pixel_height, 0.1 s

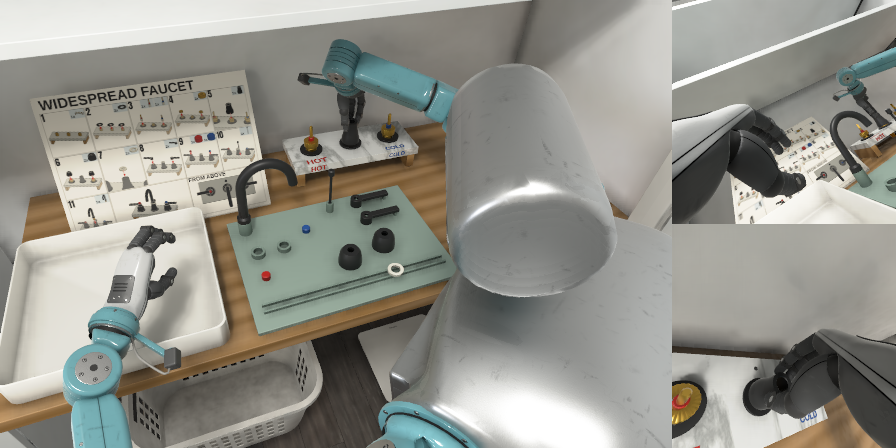R 45 586 981, 0 100 1, 38 -1 93, 26, tips 16 26 124, 22 66 125, 4 67 125. L -265 561 508, 15 52 84, 8 84 -53, 40, tips 15 -19 124, 21 -75 125, 4 -74 125. Base. Camera 709, 1 69 73, 100 -2 0

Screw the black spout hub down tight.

R349121123499491501502t500498500i500501500m500502500 L168256148500500500501t500501500i500500500m500500500 B500500500
